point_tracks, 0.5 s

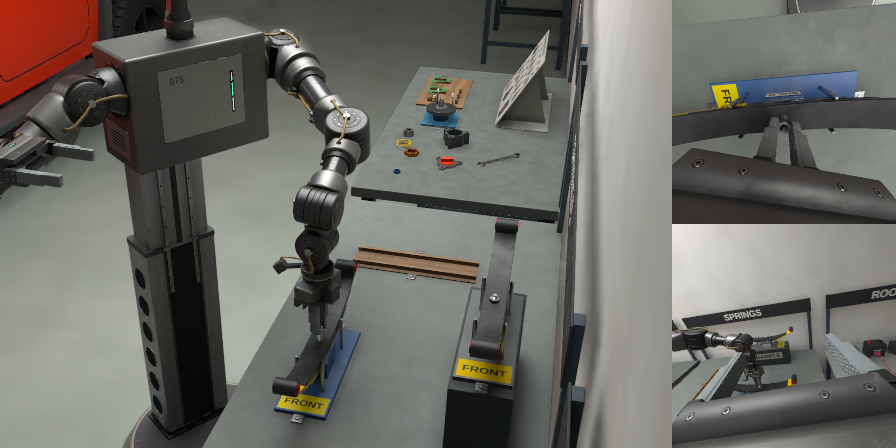R -451 -97 1398, 98 15 -12, -17 42 -89, 110. L -37 217 1758, 0 87 49, 55 -41 73, 16. Camera 1169, 0 -87 -49
0: (5.1, 156.3, 1.413)
1: (87.5, 152.7, 1.456)
2: (52.3, 180.4, 1.340)
10: (316.9, 277.1, 1.699)
11: (322.3, 320.1, 1.771)
12: (312.9, 328.5, 1.744)

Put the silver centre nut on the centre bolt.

0: (5.5, 156.1, 1.413)
1: (87.9, 152.5, 1.456)
2: (52.7, 180.2, 1.340)
10: (317.1, 281.3, 1.705)
11: (320.4, 325.9, 1.770)
12: (315.2, 330.5, 1.756)
